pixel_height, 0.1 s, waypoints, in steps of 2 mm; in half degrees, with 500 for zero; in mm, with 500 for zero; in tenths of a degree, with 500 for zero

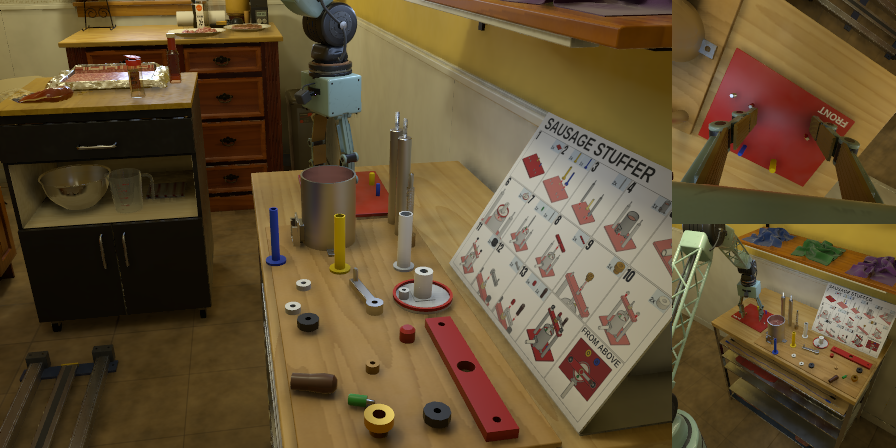R -10 473 1284, 1 100 0, -51 0 86, 104. Base. Camera 1378, 0 41 91, 100 1 0

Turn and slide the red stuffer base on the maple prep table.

R331179455499502501501 B500499500
